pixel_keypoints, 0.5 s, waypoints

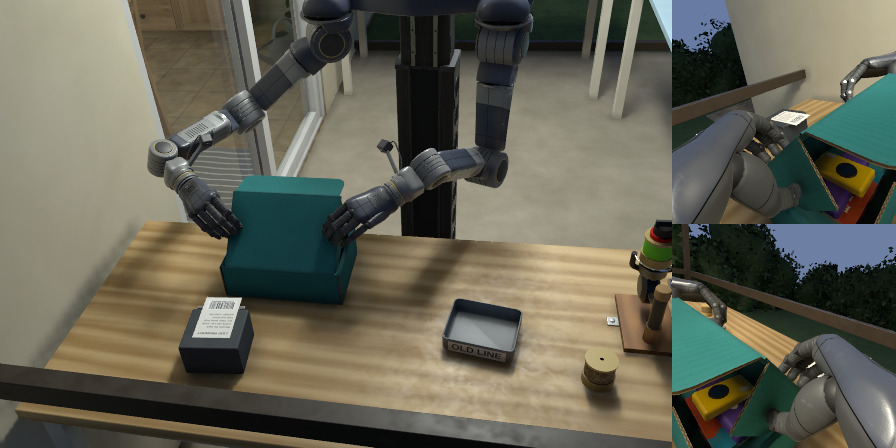R -226 -1 1509, 68 69 27, 21 17 -96, 44, tips 13 19 124, 20 78 125, 4 77 125, -12 73 122, -28 75 109. L 4 13 1459, -57 61 54, 61 -12 78, 43, tips 13 -20 124, 21 -79 125, 4 -77 125, -12 -74 122, -27 -75 109. Camera 1030, -9 -79 -60

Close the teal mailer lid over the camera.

R357445511394495517397505505t502490501i500510500m500511500r500514500l501511500 L541458508518507513496514503t502510501i500490500m500490500r500488500l500489500
